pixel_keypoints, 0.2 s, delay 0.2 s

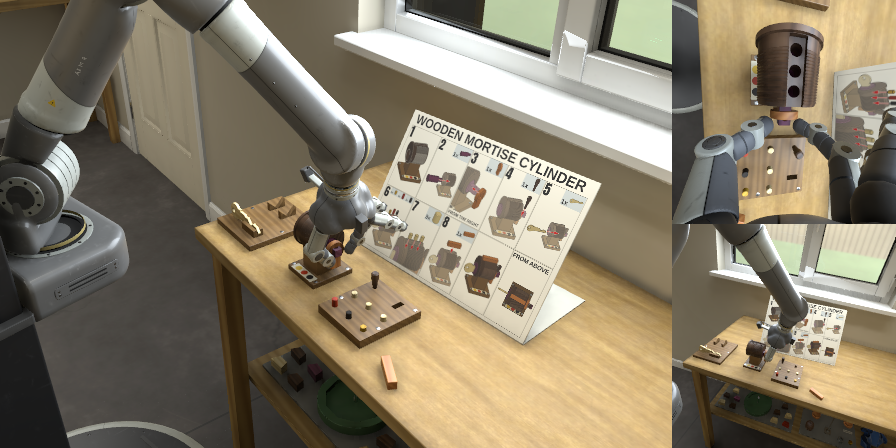R 8 51 1285, 0 63 78, 79 -47 39, 26, tips 0 -27 176, 30 124 157, 0 22 178, -30 124 157. Camera 1597, 0 -85 -52

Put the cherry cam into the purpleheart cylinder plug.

R500474506493543507507529504t500506498i500497502m500492497r500497502
